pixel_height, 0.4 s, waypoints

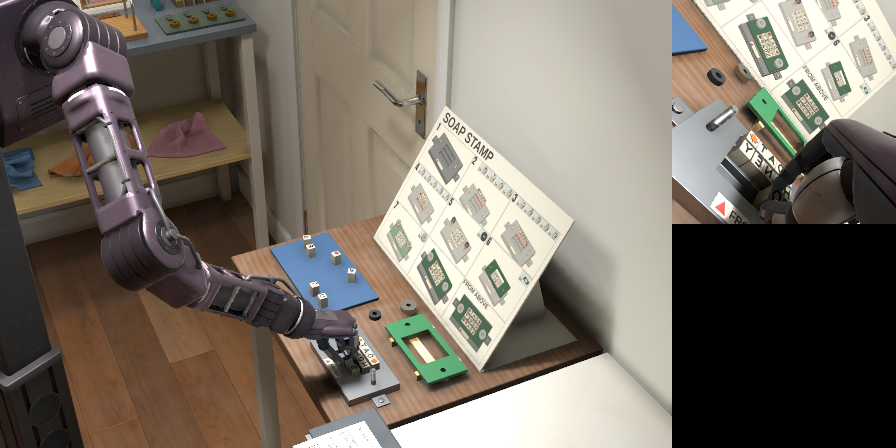R -10 1099 1198, 28 96 -8, 89 -23 40, 3, tips 13 27 104, 14 49 106, 6 37 53, -9 35 47, -18 35 43. Base. Camera 1140, -1 57 82, 100 3 0

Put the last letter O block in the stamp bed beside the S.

R347356039496501509497t501512496i502488496m500499501r500500500l500500500 B500500500
